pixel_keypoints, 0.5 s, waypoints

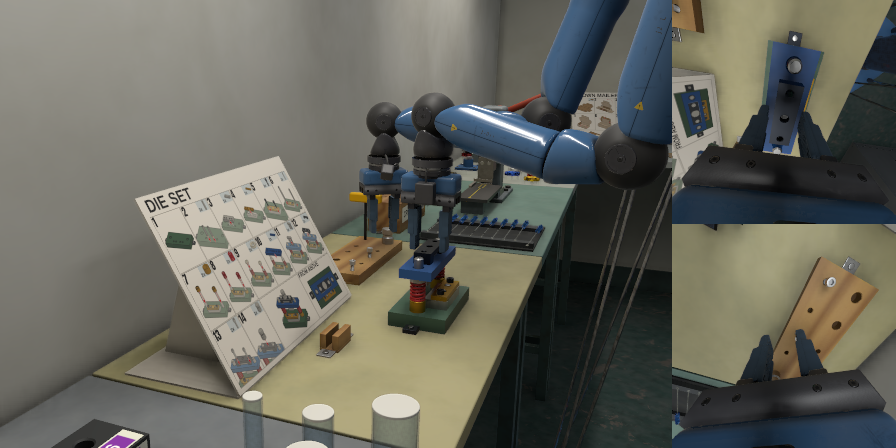R 100 4 1419, 0 97 25, -98 5 -19, 34. L 165 33 1175, 0 97 25, 92 10 -39, 42. Base. Camera 450, 0 -97 -25

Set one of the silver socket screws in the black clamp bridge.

R534429516538506527529513505 L642409465659515465620510468 B500501500
